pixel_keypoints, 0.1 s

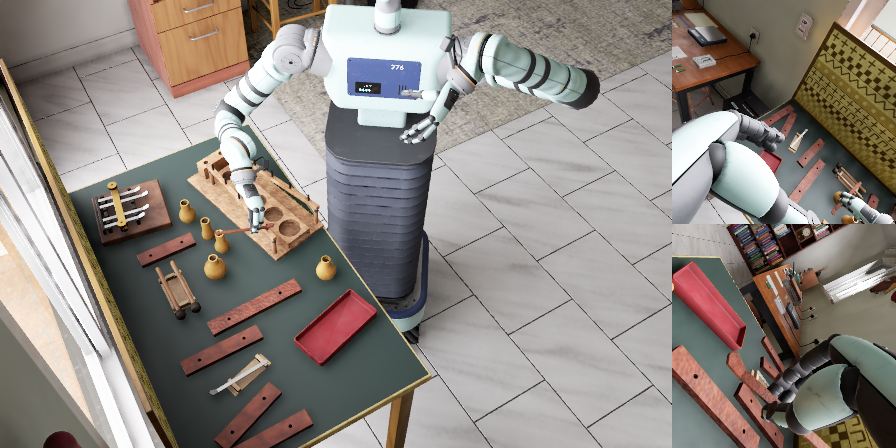R -210 8 1728, -11 87 48, 47 48 -74, 6, tips 12 30 105, 17 48 106, 3 48 106. L 143 -223 1394, -83 12 55, 3 -97 25, 81, tips 13 10 103, 18 -89 104, 3 -89 105. Base. Camera 1535, -1 -62 -78

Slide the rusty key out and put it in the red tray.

R434457485432515487434520490t501511497i500493498m500496499 L622318500568304500568371500 B500500500
